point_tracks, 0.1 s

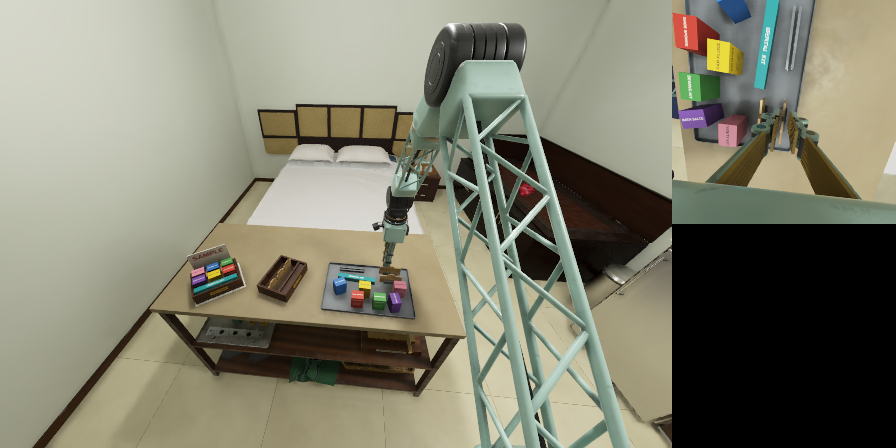R 235 169 1035, 0 79 61, 12 -61 78, 17. Camera 1665, 0 -79 -61
0: (389.7, 240.2, 0.962)
1: (386.0, 262.5, 1.021)
2: (385.6, 256.6, 1.050)

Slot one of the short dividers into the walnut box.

0: (388.5, 245.1, 0.978)
1: (385.0, 266.8, 1.037)
2: (384.6, 260.8, 1.066)
